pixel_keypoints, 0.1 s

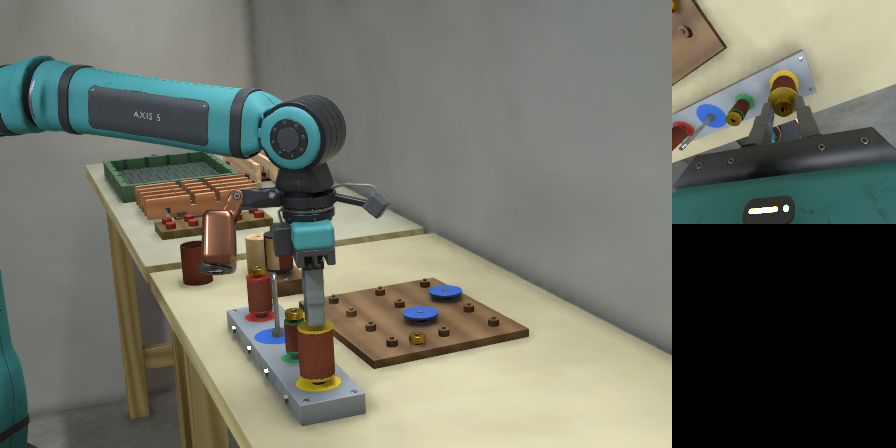R -27 108 1210, 5 97 24, 14 24 -96, 30. Camera 517, -5 -97 -24

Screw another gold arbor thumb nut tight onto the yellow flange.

R471487500462620496493633503
